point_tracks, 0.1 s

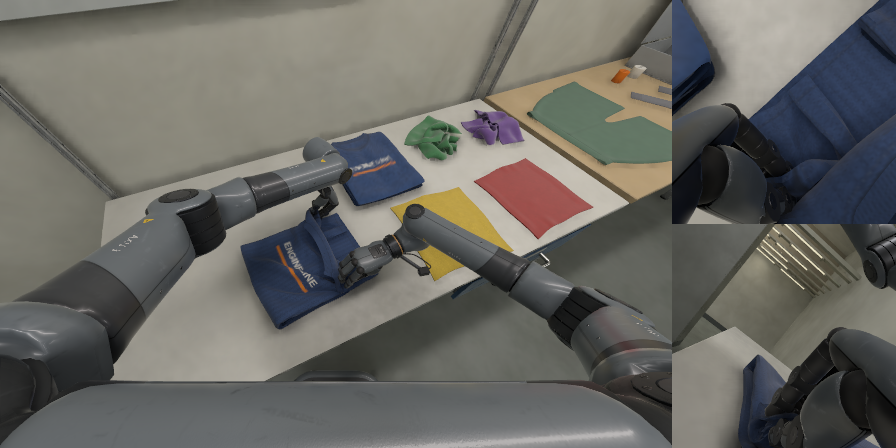R 32 154 671, -57 65 51, -72 -9 -69, 1, tips 12 34 123, 24 49 125, 6 54 127, -13 48 121. L -68 -26 796, -57 66 50, -71 -8 -70, 0, tips 13 -42 123, 24 -52 125, 6 -56 126, -13 -47 121. Base. Head 0 55. Camera 1506, 0 -57 -82
0: (376.4, 254.4, 0.610)
1: (349.8, 280.6, 0.678)
2: (344.4, 281.1, 0.663)
3: (0.012, 0.034, 0.123)
4: (0.024, 0.049, 0.125)
5: (0.006, 0.054, 0.127)
6: (-0.013, 0.048, 0.121)
10: (334.9, 187.3, 0.737)
11: (311.0, 214.6, 0.789)
12: (315.9, 215.2, 0.803)
13: (0.013, -0.042, 0.123)
14: (0.024, -0.052, 0.125)
15: (0.006, -0.056, 0.126)
16: (-0.013, -0.047, 0.121)
base: (0.000, 0.000, 0.000)
head: (-0.001, 0.959)

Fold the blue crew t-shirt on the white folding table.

0: (376.7, 253.9, 0.608)
1: (350.5, 280.0, 0.678)
2: (345.3, 280.6, 0.664)
3: (0.019, 0.052, 0.116)
4: (0.024, 0.046, 0.121)
5: (0.006, 0.053, 0.123)
6: (-0.014, 0.058, 0.122)
10: (335.2, 186.6, 0.734)
11: (311.7, 214.1, 0.789)
12: (316.6, 214.7, 0.802)
13: (0.019, -0.055, 0.115)
14: (0.024, -0.047, 0.121)
15: (0.006, -0.055, 0.122)
16: (-0.014, -0.059, 0.122)
